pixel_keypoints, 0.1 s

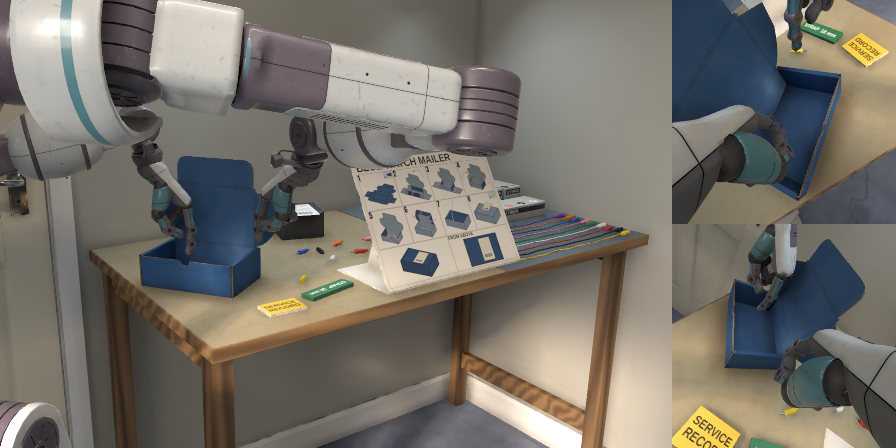R -105 30 1514, 9 97 22, -62 -12 77, 0, tips 44 96 117, 40 136 150, 7 50 80. L -395 33 1576, -35 94 3, -76 -27 -59, 0, tips 44 -95 117, 40 -136 150, 8 -50 80. Base. Camera 557, 1 -96 -26

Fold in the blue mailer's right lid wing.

R470440513472524516468520516t500500500i500500500m500500500 L344471508320545507328548507t500500500i500499500m500500500 B500500500
